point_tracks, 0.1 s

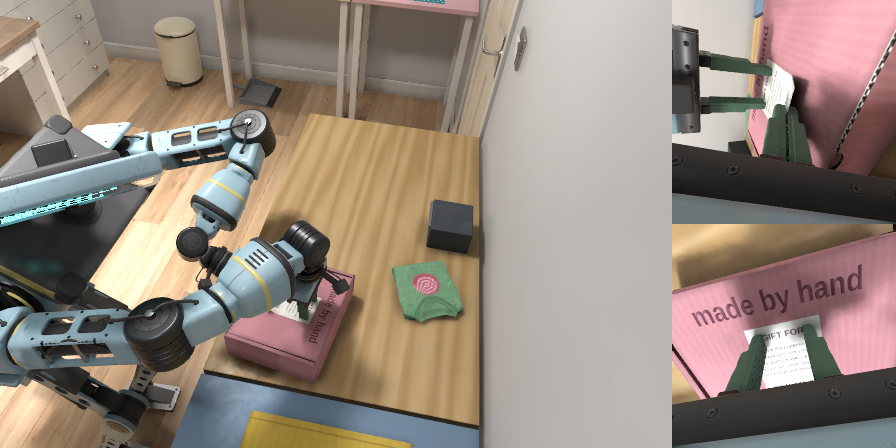R -62 182 1144, -2 70 72, -35 67 -66, 40. L -146 160 1160, 83 54 10, -43 52 74, 0. Base. Camera 1813, 4 -70 -71
0: (306.2, 270.9, 1.057)
1: (312.2, 294.5, 1.163)
2: (301.9, 315.3, 1.124)
10: (225.3, 265.1, 1.148)
11: (269.2, 295.4, 1.167)
12: (272.1, 291.6, 1.152)
base: (0.000, 0.000, 0.000)

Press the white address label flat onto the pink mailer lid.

0: (306.2, 272.8, 1.062)
1: (312.2, 296.1, 1.168)
2: (301.9, 316.8, 1.128)
10: (225.4, 265.2, 1.148)
11: (269.0, 295.7, 1.169)
12: (272.4, 291.4, 1.151)
